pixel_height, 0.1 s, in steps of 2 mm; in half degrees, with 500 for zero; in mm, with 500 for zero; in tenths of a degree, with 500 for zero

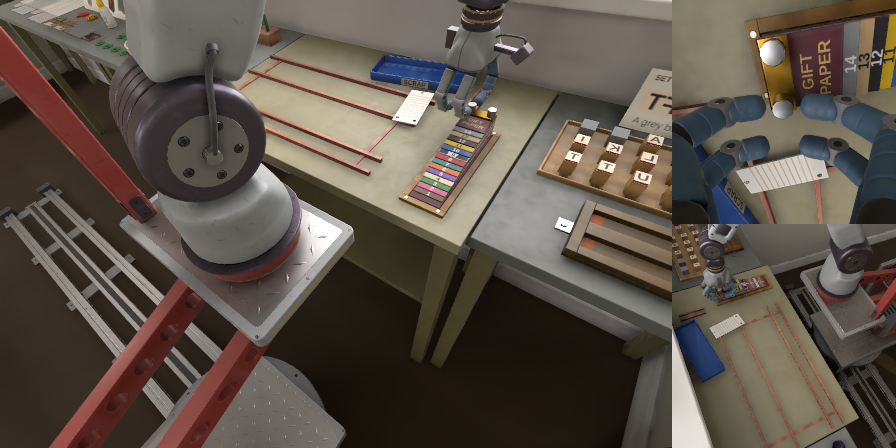R 203 389 568, 1 100 0, -71 1 -70, 24, tips 18 -20 131, 18 20 131, -18 20 130, -18 -20 131. Base. Camera 1225, -9 78 61, 99 11 0

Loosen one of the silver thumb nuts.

R462106418500500500491t500505500i500495500m500495500r500505500 B500500500
